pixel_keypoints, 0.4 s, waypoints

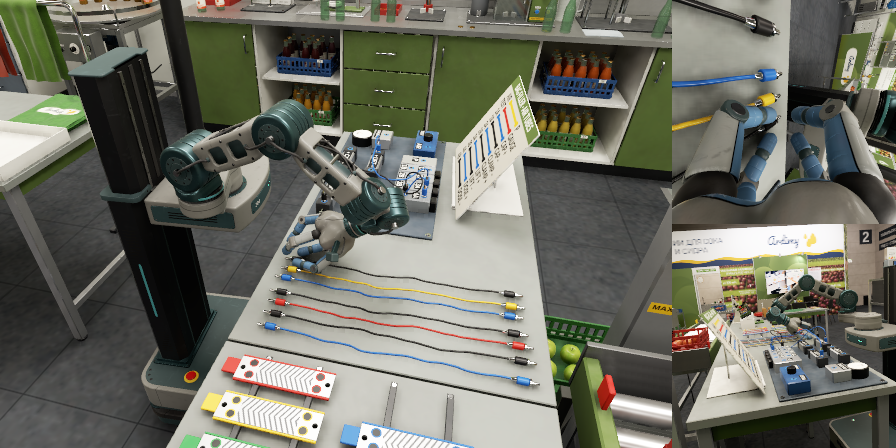R -94 63 1108, -80 36 48, -25 -92 29, 35, tips 0 -27 157, 27 0 157, 0 27 157, -27 0 157. Base. Camera 1584, -1 -81 -59

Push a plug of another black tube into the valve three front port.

R500518507462556509458533506t500507500i493500500m500493500r507500500 B500500500
